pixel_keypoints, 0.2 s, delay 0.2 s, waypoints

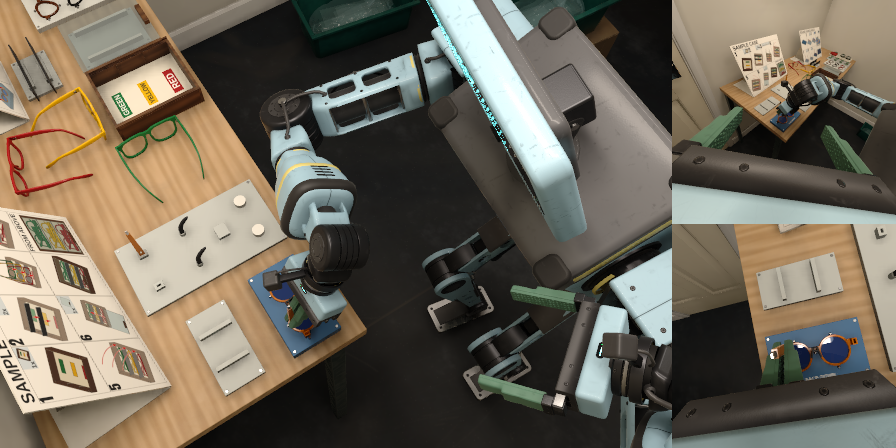R -71 161 1078, -37 61 70, -53 -76 38, 4. L 199 133 737, -82 -13 56, 43 -79 45, 110. Base. Camera 1122, -2 -44 -90

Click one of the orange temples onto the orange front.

R496592504474655505468641503 L777706500685597500651742500 B499501500
